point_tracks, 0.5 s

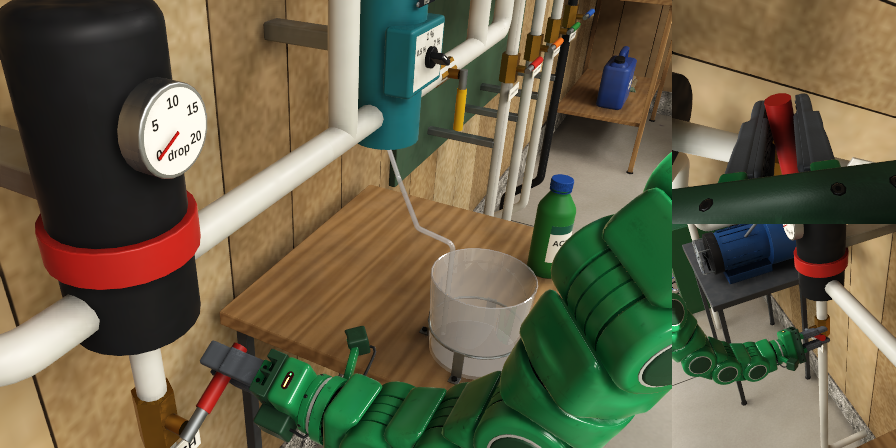R -130 155 730, -86 -26 43, 23 56 80, 21. Camera 691, 1 -86 -51
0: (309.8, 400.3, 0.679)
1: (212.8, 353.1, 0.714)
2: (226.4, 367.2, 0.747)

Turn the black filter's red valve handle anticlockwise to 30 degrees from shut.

0: (310.1, 401.8, 0.681)
1: (217.1, 357.7, 0.724)
2: (223.4, 365.1, 0.740)
